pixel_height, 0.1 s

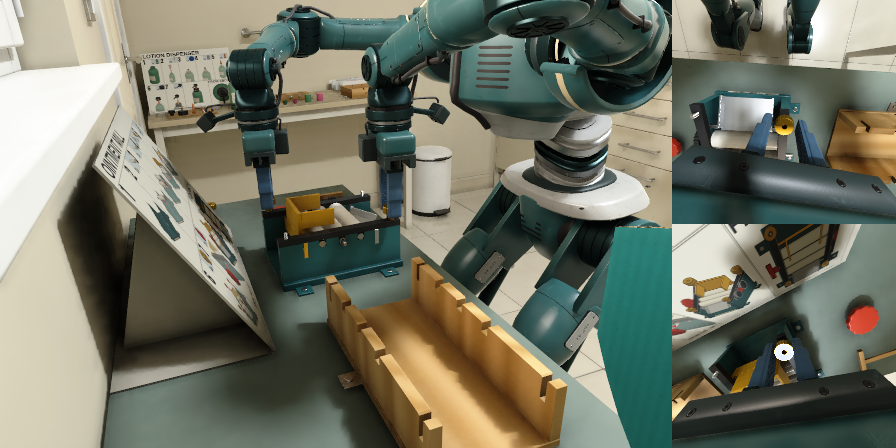R -132 279 795, 0 100 0, -10 0 100, 24. L 69 279 733, 0 100 0, 16 0 -99, 33. Base. Camera 384, -2 38 92, 100 6 0

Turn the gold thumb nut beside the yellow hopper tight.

R266198105500556500477 L390205104500444500500 B500500500
